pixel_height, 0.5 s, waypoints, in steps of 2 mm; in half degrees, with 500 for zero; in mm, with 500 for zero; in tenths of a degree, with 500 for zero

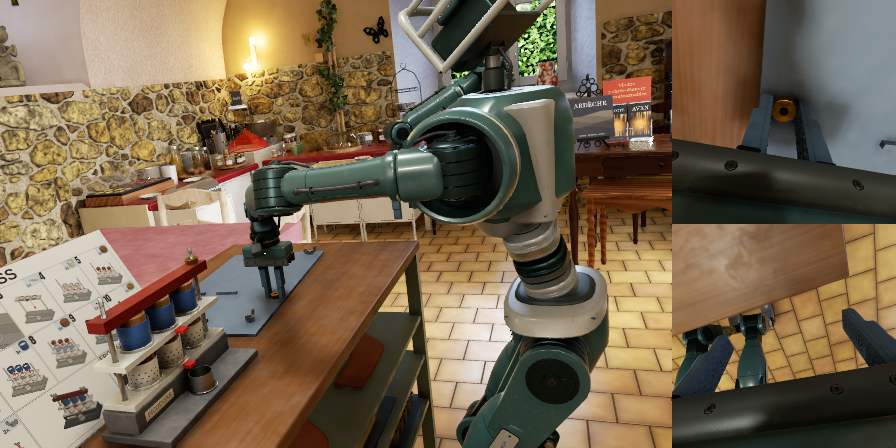R 144 359 1476, 0 100 0, 44 0 90, 110. L -207 460 1230, 0 100 0, -95 0 33, 23. Base. Camera 1341, -3 25 97, 99 13 0

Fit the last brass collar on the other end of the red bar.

L269277461500500500490 B500500500
